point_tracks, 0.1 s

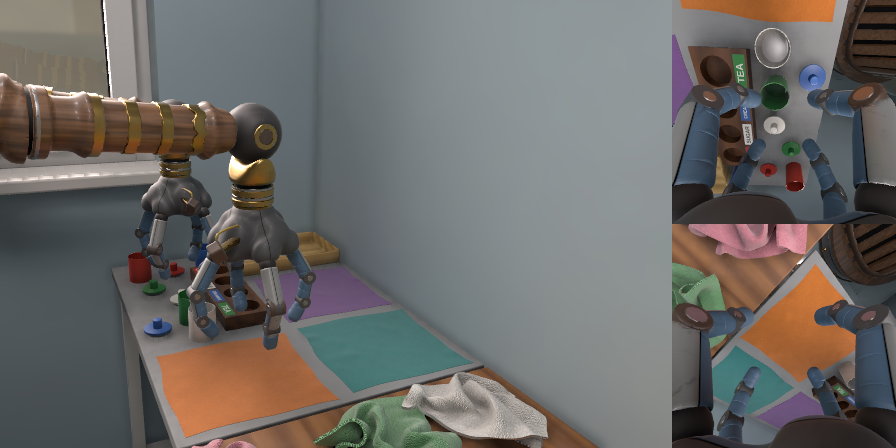R -124 144 881, -3 95 30, -46 -28 84, 110, tips 0 -65 179, 65 0 178, 0 65 178, -64 0 179. L -317 76 1174, -4 96 29, -26 27 -93, 87, tips 0 54 178, 53 0 179, 0 -53 179, -53 0 179. Base. Camera 1341, 3 -95 -30
0: (252.5, 243.0, 0.846)
1: (268.8, 336.2, 0.827)
2: (239.8, 300.7, 0.936)
3: (0.000, -0.065, 0.179)
4: (0.065, 0.000, 0.178)
5: (0.000, 0.065, 0.178)
6: (-0.064, 0.000, 0.179)
10: (176.1, 203.5, 1.139)
11: (164.4, 269.7, 1.124)
12: (191.6, 252.2, 1.223)
13: (0.000, 0.054, 0.178)
14: (0.053, 0.000, 0.179)
15: (0.000, -0.053, 0.179)
16: (-0.053, 0.000, 0.179)
base: (0.000, 0.000, 0.000)

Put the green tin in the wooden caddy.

0: (252.5, 243.1, 0.846)
1: (268.8, 336.3, 0.827)
2: (239.7, 300.6, 0.936)
3: (0.000, -0.064, 0.179)
6: (-0.064, 0.000, 0.178)
10: (180.9, 210.4, 1.140)
11: (171.6, 274.9, 1.135)
12: (194.8, 259.8, 1.216)
13: (0.000, 0.044, 0.176)
14: (0.038, 0.000, 0.175)
15: (0.000, -0.038, 0.175)
16: (-0.038, 0.000, 0.175)
